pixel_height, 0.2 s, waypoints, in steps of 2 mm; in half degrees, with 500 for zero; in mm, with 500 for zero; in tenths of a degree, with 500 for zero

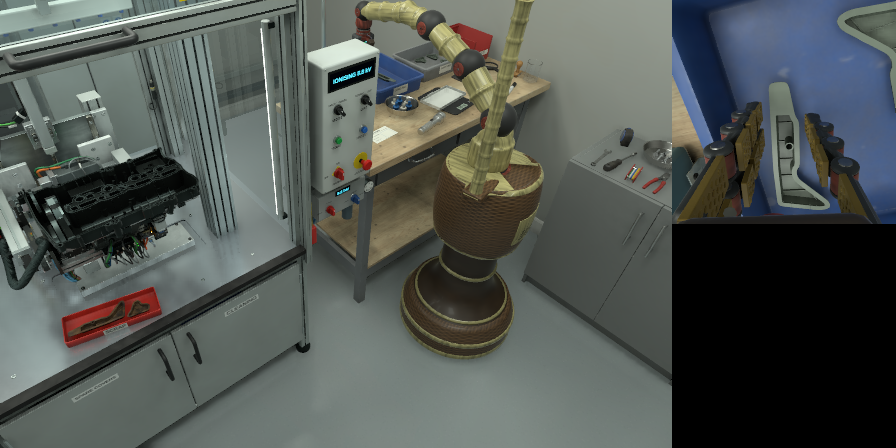R 137 997 2199, 0 100 -1, 89 0 46, 38. Base. Camera 1973, 1 67 74, 100 -2 0

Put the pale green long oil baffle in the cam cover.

R359076474500500500500 B500500500
